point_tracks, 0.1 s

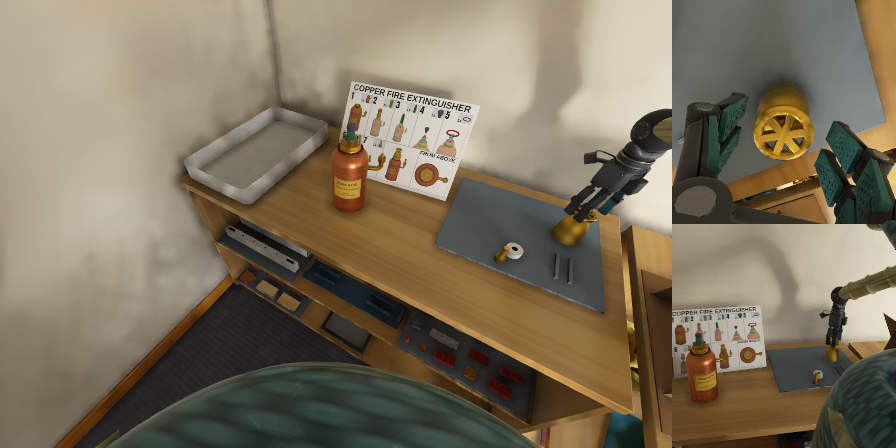R 677 -39 760, 0 67 74, 95 -24 21, 76. Camera 657, 0 -67 -74
0: (620.0, 172.5, 0.671)
1: (573.1, 212.6, 0.750)
2: (600.1, 204.4, 0.770)

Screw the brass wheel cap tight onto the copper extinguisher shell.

0: (616.6, 176.0, 0.679)
1: (570.4, 215.3, 0.758)
2: (597.3, 207.1, 0.778)
